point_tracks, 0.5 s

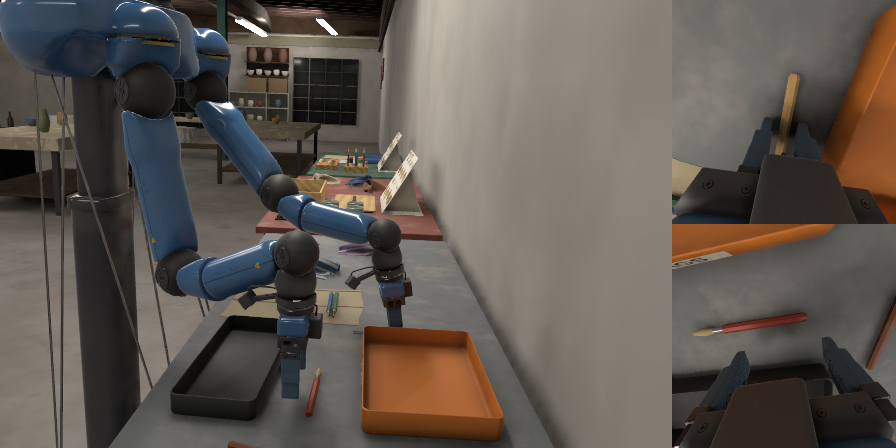R -73 265 1009, -4 97 22, -5 22 -97, 94. L 138 241 1331, 14 96 23, 3 23 -97, 31. Base. Camera 1342, 4 -97 -22
0: (294.7, 310.3, 0.982)
1: (297.1, 360.2, 1.064)
2: (289.0, 391.4, 0.953)
10: (388.9, 278.4, 1.304)
11: (396.3, 332.0, 1.306)
12: (393.4, 323.1, 1.356)
base: (0.000, 0.000, 0.000)

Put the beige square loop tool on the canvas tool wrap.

0: (294.6, 310.3, 0.982)
1: (297.1, 360.2, 1.064)
2: (288.9, 391.4, 0.953)
10: (388.8, 279.8, 1.304)
11: (396.2, 333.0, 1.309)
12: (393.6, 324.8, 1.354)
